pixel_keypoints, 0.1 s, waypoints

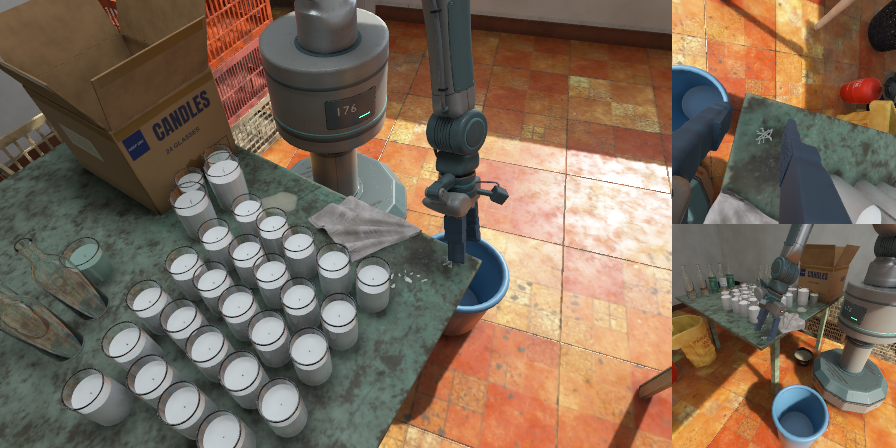R 239 61 796, 15 88 46, -59 45 -67, 62. Camera 1305, -6 -62 -78

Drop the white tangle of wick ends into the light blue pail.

R628460502628529510611560492
